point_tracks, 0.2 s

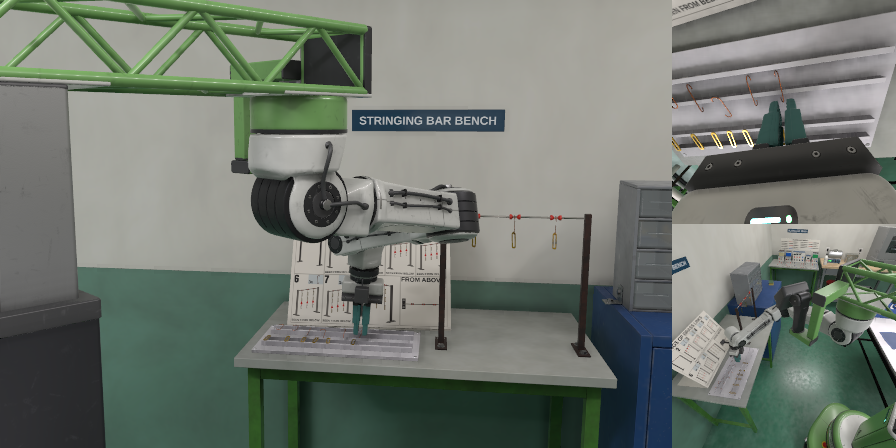R 59 249 1613, -5 97 22, 99 7 -10, 10. Base. Camera 1337, 0 -99 -14
0: (362.5, 279.3, 1.587)
1: (353.4, 327.0, 1.614)
2: (365.9, 328.1, 1.611)
base: (0.000, 0.000, 0.000)

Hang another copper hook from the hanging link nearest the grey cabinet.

0: (364.2, 280.8, 1.588)
1: (353.7, 328.3, 1.615)
2: (366.2, 329.7, 1.612)
